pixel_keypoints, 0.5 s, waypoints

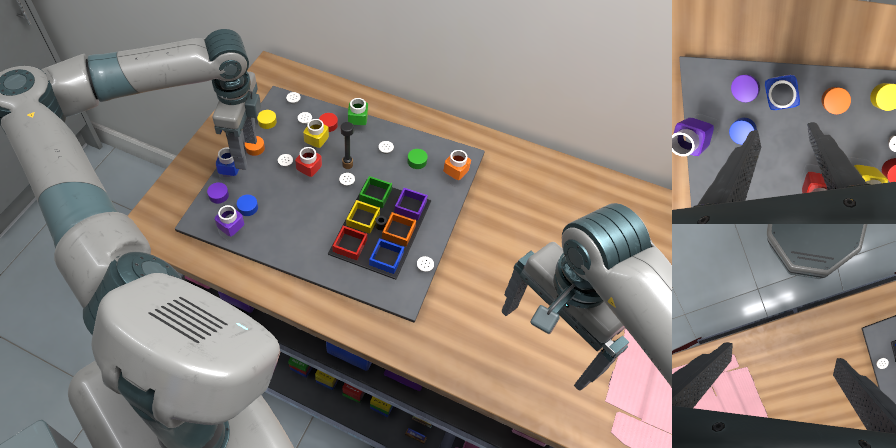R 295 165 916, 2 56 83, -59 -66 46, 128. L -188 -153 1366, 2 56 83, 21 -82 54, 60. Base. Camera 1958, -2 -56 -83

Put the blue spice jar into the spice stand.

R731615500748735500670618500 L378322507393361506382404506 B500500500
